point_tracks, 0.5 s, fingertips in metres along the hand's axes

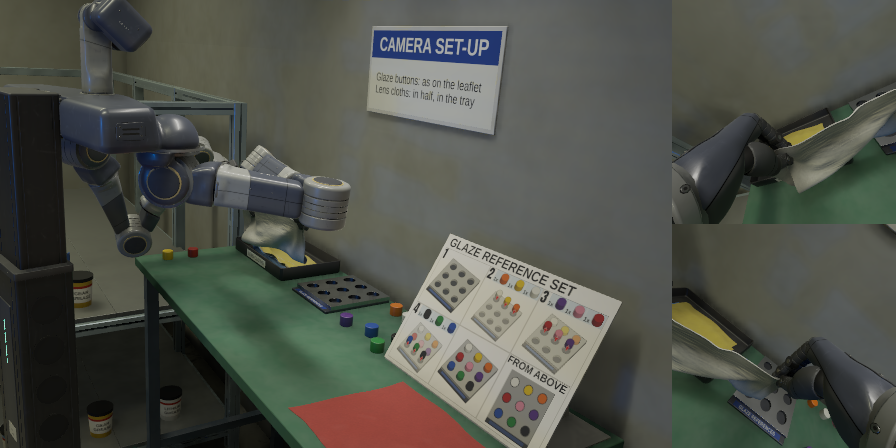R -87 1 1634, 6 88 47, 74 -36 57, 0, tips 14 46 124, 25 49 125, 6 52 127, -10 43 56, -22 42 51. L -228 -35 1781, 17 92 36, -71 37 -60, 0, tips 15 -42 125, 25 -49 125, 6 -50 125, -10 -43 56, -22 -42 51. Base. Camera 627, 6 -96 -26
0: (296.6, 180.7, 1.578)
1: (297.8, 224.9, 1.628)
2: (303.9, 222.1, 1.640)
3 thumb: (0.014, 0.046, 0.124)
4 index: (0.025, 0.049, 0.125)
5 middle: (0.006, 0.052, 0.127)
6 ring: (-0.010, 0.043, 0.056)
7 little: (-0.022, 0.042, 0.051)
10: (244.0, 169.7, 1.738)
11: (250.7, 211.7, 1.775)
12: (256.3, 209.2, 1.787)
13 thumb: (0.015, -0.042, 0.125)
14 index: (0.025, -0.049, 0.125)
15 middle: (0.006, -0.050, 0.125)
16 ring: (-0.010, -0.043, 0.056)
17 little: (-0.022, -0.042, 0.051)
base: (0.000, 0.000, 0.000)

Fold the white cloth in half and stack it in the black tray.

0: (293.5, 177.4, 1.622)
1: (295.9, 220.2, 1.674)
2: (301.9, 217.5, 1.685)
3 thumb: (0.021, 0.087, 0.096)
4 index: (0.016, 0.027, 0.113)
5 middle: (0.004, 0.029, 0.111)
7 little: (-0.021, 0.041, 0.052)
10: (245.4, 166.6, 1.790)
11: (252.6, 207.3, 1.827)
12: (258.2, 204.8, 1.839)
13 thumb: (0.022, -0.088, 0.096)
14 index: (0.015, -0.026, 0.113)
15 middle: (0.004, -0.030, 0.111)
17 little: (-0.021, -0.041, 0.051)
